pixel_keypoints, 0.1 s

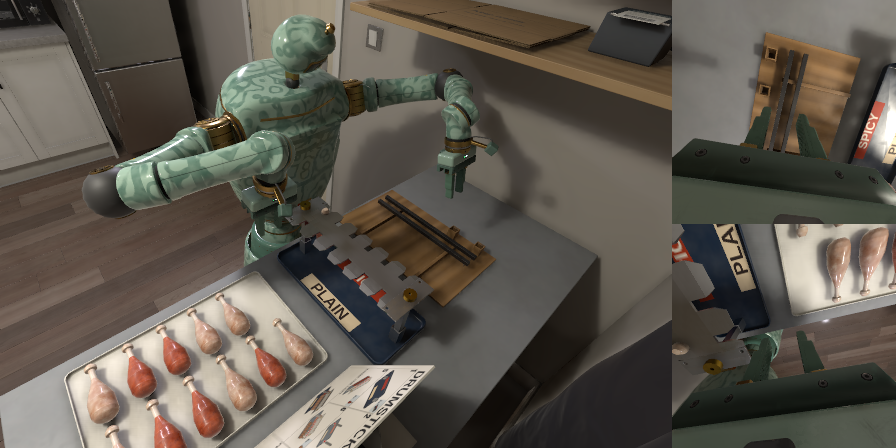R -156 5 786, -16 67 73, -75 40 -53, 36. L 333 -94 947, 11 85 52, -76 41 -51, 36. Base. Camera 754, 6 -73 -68

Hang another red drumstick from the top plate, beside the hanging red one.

R410466481423516481402531481 L620388500611454500622444500 B500500500
